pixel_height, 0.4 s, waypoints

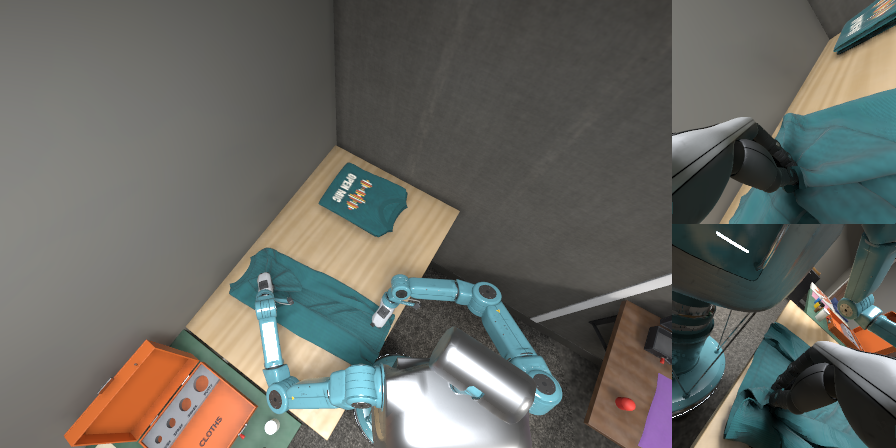R 150 1351 203, 0 100 0, -67 0 -74, 0, tips 16 38 125, 22 52 126, 4 49 126. L -295 1336 351, -6 98 16, 34 17 -92, 0, tips 14 -37 125, 21 -48 125, 4 -48 125. Base. Camera 1385, -2 91 42, 100 2 0

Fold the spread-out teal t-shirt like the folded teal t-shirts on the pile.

R378321031500500500500t505544474i496472484m501485491 L268284047500500500500t507456474i496527484m501515491 B500500500
